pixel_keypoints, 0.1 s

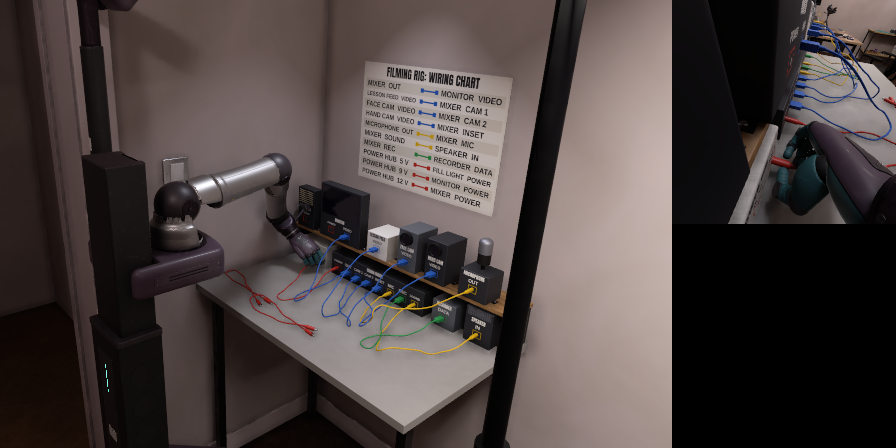R -67 142 2046, 31 73 61, 62 33 -71, 6, tips 17 32 106, 18 62 108, 6 44 74, -10 40 66, -21 39 59. Base. Camera 858, 5 -94 -34

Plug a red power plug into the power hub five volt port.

R468518495476551497482556493t500499500i500500500m500500500r500500500l501500499
